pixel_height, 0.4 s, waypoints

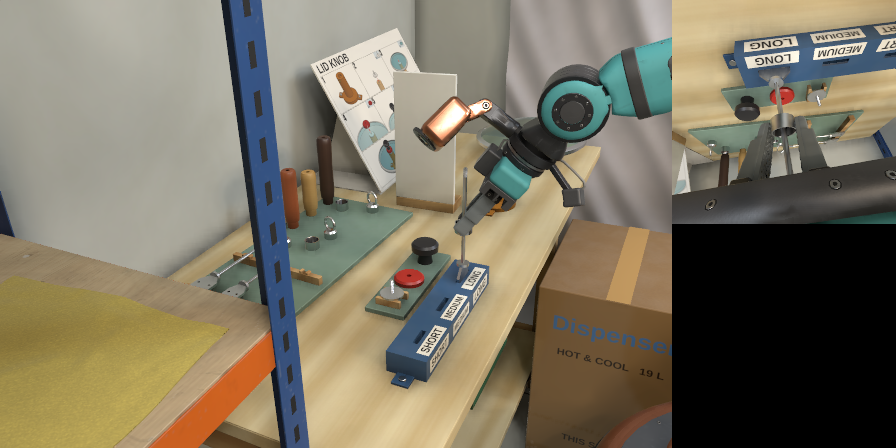R 164 420 846, -55 81 20, -35 -1 -94, 25. Camera 545, -3 44 90, 100 6 0

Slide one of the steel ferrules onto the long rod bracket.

R465251074501501500477
